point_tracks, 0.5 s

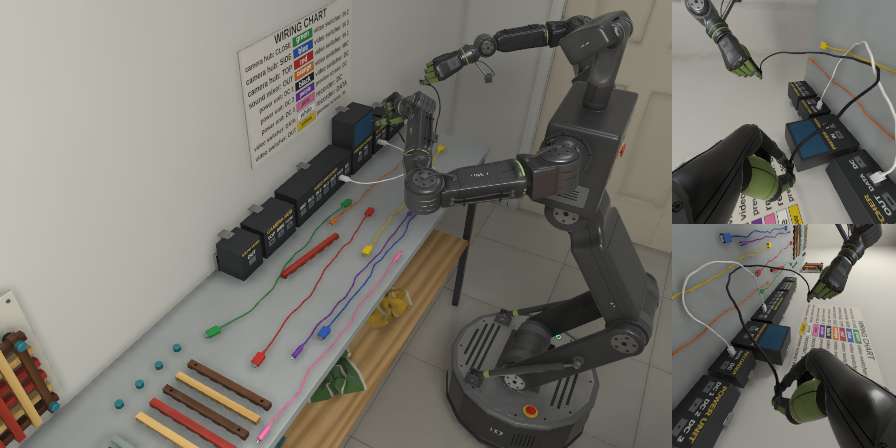R 309 -491 1924, -63 16 76, -62 48 -62, 0, tips 17 37 124, 16 59 126, 6 45 63, -10 43 56, -22 42 51. L 135 -311 1696, -73 26 63, -41 57 -71, 0, tips 15 -36 124, 16 -57 126, 6 -45 63, -10 -43 56, -22 -42 51. Base. Camera 1911, -1 -78 -62
0: (452.5, 67.1, 1.833)
1: (426.4, 79.1, 1.930)
2: (423.4, 81.0, 1.918)
3: (0.017, 0.037, 0.124)
4: (0.016, 0.059, 0.126)
5: (0.006, 0.045, 0.063)
6: (-0.010, 0.043, 0.056)
7: (-0.022, 0.042, 0.051)
10: (412.0, 104.6, 1.620)
11: (378.4, 121.6, 1.689)
12: (380.8, 118.6, 1.703)
13: (0.015, -0.036, 0.124)
14: (0.016, -0.057, 0.126)
15: (0.006, -0.045, 0.063)
16: (-0.010, -0.043, 0.056)
17: (-0.022, -0.042, 0.051)
base: (0.000, 0.000, 0.000)

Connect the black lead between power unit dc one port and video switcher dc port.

0: (449.6, 75.1, 1.863)
1: (422.7, 87.0, 1.955)
2: (420.0, 89.1, 1.942)
3: (0.018, 0.049, 0.120)
4: (0.018, 0.046, 0.122)
5: (0.006, 0.044, 0.063)
7: (-0.021, 0.042, 0.051)
10: (407.0, 114.5, 1.641)
11: (374.7, 130.5, 1.714)
12: (377.4, 127.5, 1.728)
13: (0.016, -0.048, 0.120)
14: (0.018, -0.044, 0.121)
15: (0.006, -0.044, 0.063)
16: (-0.010, -0.042, 0.056)
